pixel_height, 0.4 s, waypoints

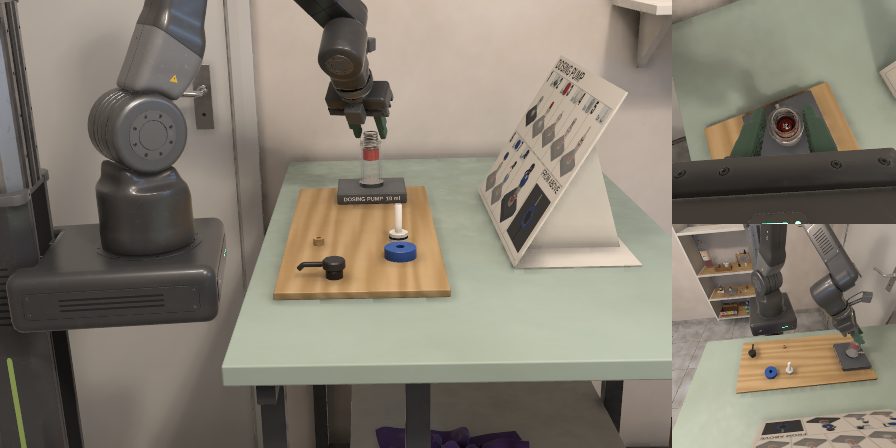R 54 335 1581, 22 76 62, 95 0 -33, 39. Camera 475, -1 31 95, 100 3 0

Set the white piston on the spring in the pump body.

R369121162500503500500
